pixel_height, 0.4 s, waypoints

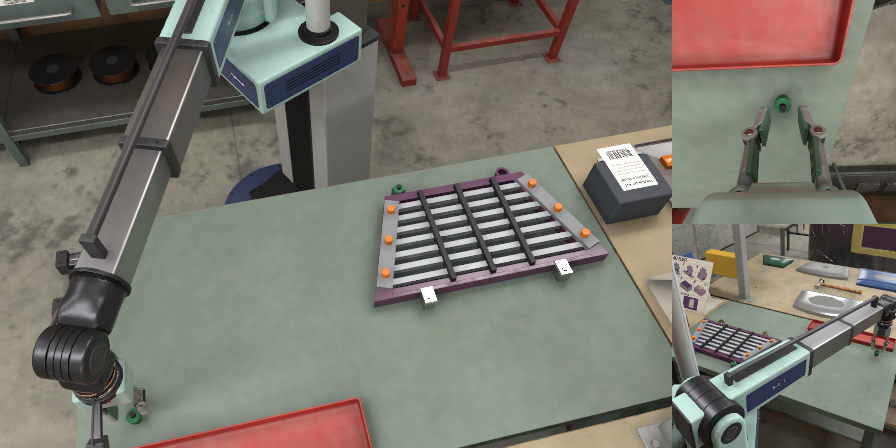R -343 915 273, 0 100 0, -98 0 -22, 36. Base. Camera 965, -1 82 57, 100 1 0

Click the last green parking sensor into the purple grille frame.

R130411029500500500500
